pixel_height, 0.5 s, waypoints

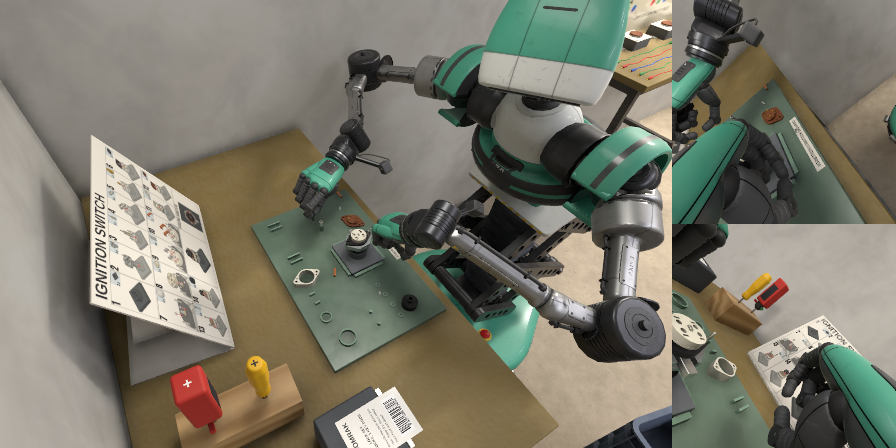R -59 654 612, -44 79 -41, -31 -57 -76, 3, tips 18 34 106, 18 60 108, 6 43 74, -10 40 66, -21 39 60. L 131 672 530, 0 100 0, 45 0 -89, 0, tips 18 -38 106, 19 -53 108, 7 -44 68, -10 -41 61, -21 -40 55. Base. Camera 745, 0 74 67, 100 0 0

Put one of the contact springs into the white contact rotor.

R308216090500500500499i500499500m500500500r500500500l501499500 L366230106500462500501t500497498i500502499m500501500r500500500l500500500
